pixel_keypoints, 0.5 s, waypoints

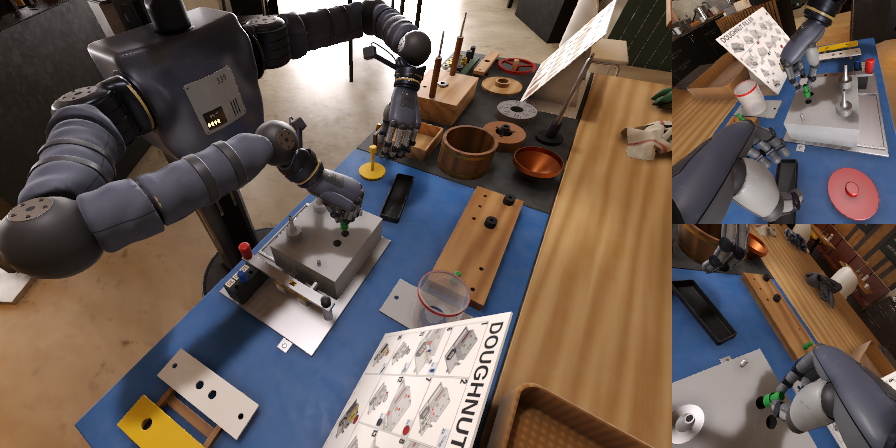R 18 -14 664, 6 66 75, 100 1 -9, 1, tips 15 35 124, 16 57 125, 6 45 63, -10 43 56, -22 42 51. L 116 -190 771, -26 65 71, -5 -74 67, 43, tips 15 -18 124, 21 -76 125, 4 -76 125, -13 -76 122, -28 -79 110. Base. Camera 625, -5 -66 -75

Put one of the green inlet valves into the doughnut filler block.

R505431517504495514510495515t502513496i502488496m500500500r500500500l500500500 L566315500544371503548397497t500500500i500500500m500500500r500500500l500500500 B500500500
